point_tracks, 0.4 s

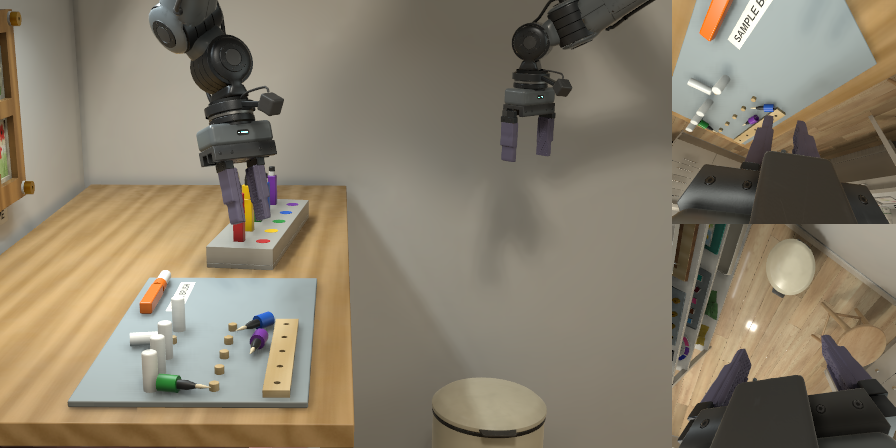R 365 -138 1753, -1 97 25, 77 -15 62, 94. L -119 -15 1253, 19 98 -4, 83 -14 55, 29. Base. Camera 437, 0 -97 -25
0: (529.3, 88.2, 1.723)
1: (506.2, 154.2, 1.717)
2: (544.0, 148.1, 1.788)
10: (232.2, 126.4, 1.257)
11: (263.8, 209.6, 1.266)
12: (232.7, 214.3, 1.240)
base: (0.000, 0.000, 0.000)

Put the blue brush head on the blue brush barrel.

0: (529.3, 88.2, 1.723)
1: (506.2, 154.2, 1.717)
2: (544.1, 148.1, 1.788)
10: (225.1, 138.9, 1.233)
11: (262.9, 220.6, 1.253)
12: (238.3, 227.6, 1.216)
